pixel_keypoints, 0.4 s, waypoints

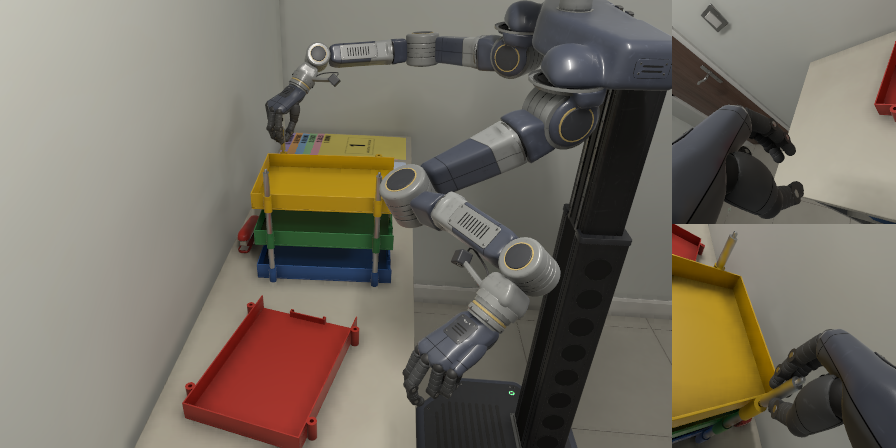R -144 -232 1513, -12 90 42, -70 22 -68, 7, tips 15 34 124, 23 57 125, 6 55 125, -10 42 57, -22 42 52. L 139 250 841, -15 89 43, 86 -10 50, 28, tips 15 -25 125, 24 -68 126, 7 -69 125, -10 -41 66, -22 -39 60. Base. Camera 868, 0 -86 -52

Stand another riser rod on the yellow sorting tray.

R451310504449375502444376506t500506498i499495498m500498499r500501499l501500500 L610650500602740499579751501t500500500i500501500m500500500r500500500l500500500 B500500500
